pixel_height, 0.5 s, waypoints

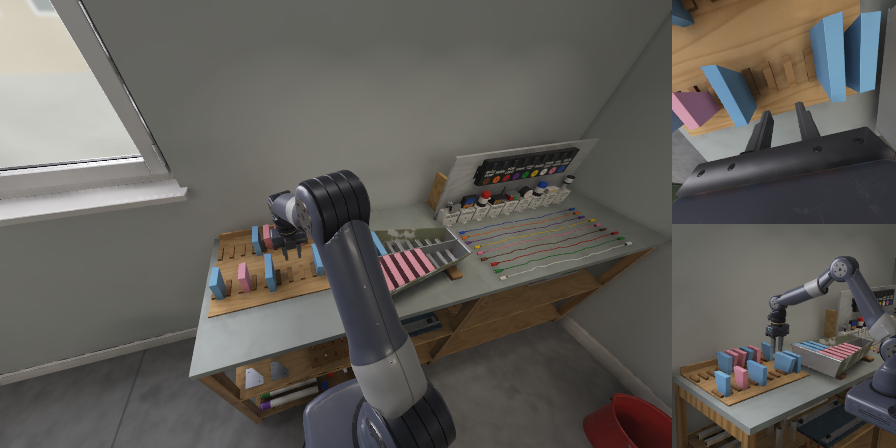R -152 603 529, 0 100 1, 96 -1 27, 34. Base. Camera 760, 0 65 76, 100 0 0

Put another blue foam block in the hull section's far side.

R265259136500500501500 B500500500
